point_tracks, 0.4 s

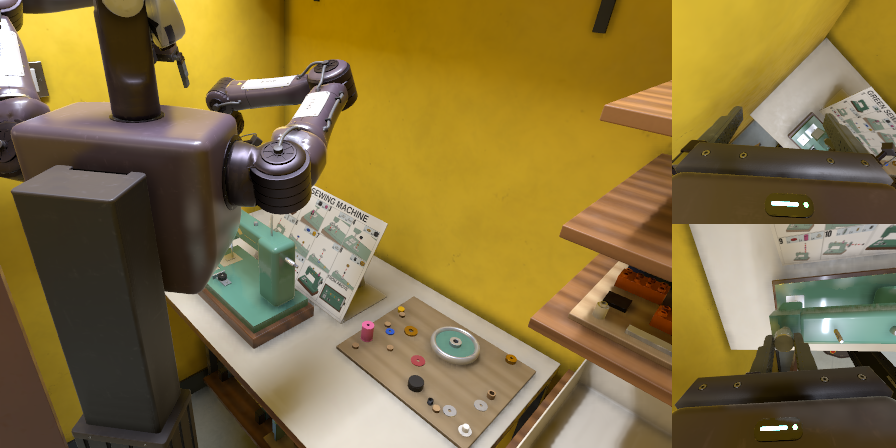R -308 -89 1238, -16 79 58, 66 53 -53, 26. L -471 -394 1218, 0 62 78, 99 10 -7, 110. Base. Camera 822, 6 -87 -48
0: (225.7, 152.9, 1.167)
1: (220.6, 187.0, 1.250)
2: (229.2, 195.1, 1.225)
10: (149.5, 38.3, 1.124)
11: (186.5, 81.4, 1.213)
12: (141.0, 78.0, 1.223)
base: (0.000, 0.000, 0.000)

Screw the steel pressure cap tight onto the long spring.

0: (226.0, 156.8, 1.172)
1: (223.3, 192.8, 1.248)
2: (227.0, 196.3, 1.237)
10: (149.5, 38.3, 1.124)
11: (186.5, 81.4, 1.214)
12: (141.0, 78.0, 1.223)
